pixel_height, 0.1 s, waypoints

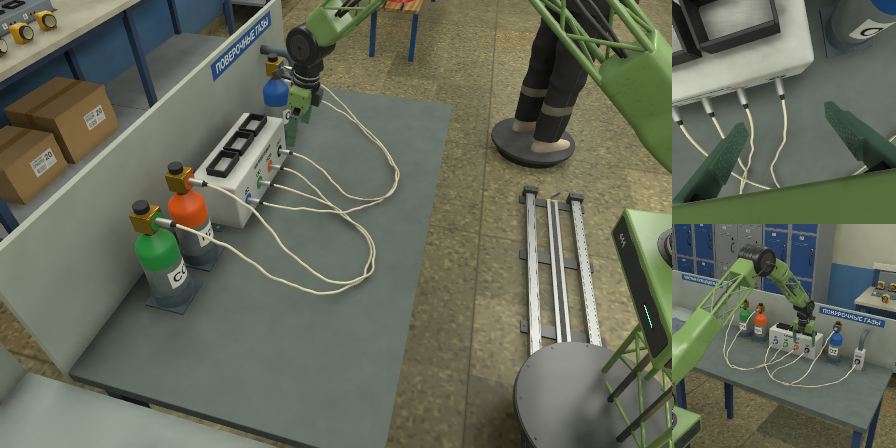R -99 662 1049, -18 98 5, 27 0 96, 104. Base. Camera 797, 0 69 72, 100 0 0

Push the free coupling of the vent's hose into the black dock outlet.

R306122160500500499500 B500500500
